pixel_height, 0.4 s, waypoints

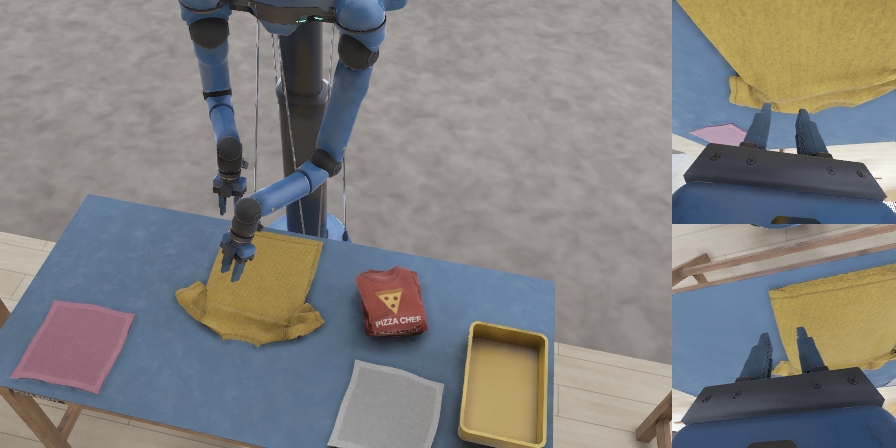R -317 1584 1374, -7 95 -30, 98 0 -21, 36. L -288 1571 1123, -29 91 -30, 71 -1 -70, 36. Base. Camera 1691, 1 77 64, 100 -1 0

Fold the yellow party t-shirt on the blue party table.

R231220061 L230281074 B500500500
